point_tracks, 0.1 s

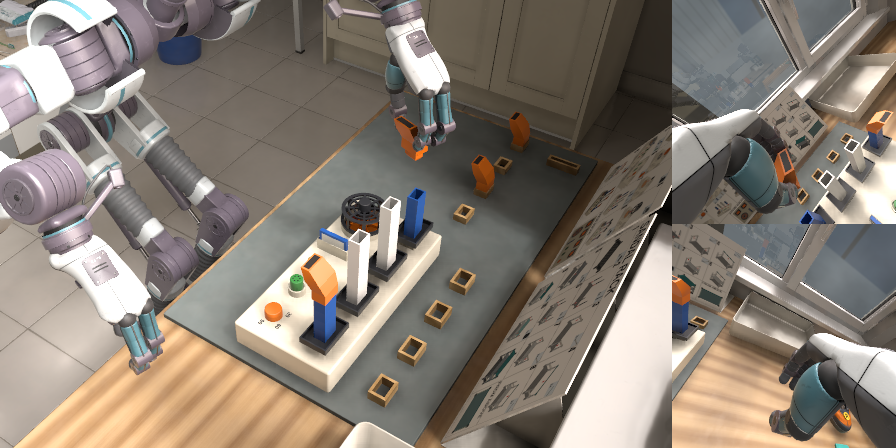R -289 164 1057, -2 73 68, 67 51 -54, 45, tips 22 26 153, 30 90 155, 6 91 155. L 125 -153 1203, 0 73 68, -59 -55 59, 36, tips 22 -30 153, 33 -86 155, 9 -86 155. Base. Camera 1077, 1 -73 -68
0: (116.0, 281.2, 0.976)
1: (119.8, 325.5, 1.075)
2: (143.4, 352.8, 1.040)
3: (0.022, 0.026, 0.153)
4: (0.030, 0.090, 0.155)
5: (0.006, 0.091, 0.155)
10: (418.1, 63.2, 1.122)
11: (401.0, 120.1, 1.220)
12: (423.6, 136.8, 1.187)
13: (0.022, -0.030, 0.153)
14: (0.033, -0.086, 0.155)
15: (0.009, -0.086, 0.155)
base: (0.000, 0.000, 0.000)

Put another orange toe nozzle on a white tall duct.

0: (115.9, 281.4, 0.976)
1: (119.7, 325.6, 1.075)
2: (143.3, 352.9, 1.040)
3: (0.021, 0.026, 0.153)
4: (0.030, 0.090, 0.154)
10: (408.9, 69.4, 1.109)
11: (396.6, 128.2, 1.204)
12: (409.6, 142.1, 1.177)
13: (0.024, -0.051, 0.148)
14: (0.033, -0.075, 0.152)
15: (0.009, -0.075, 0.151)
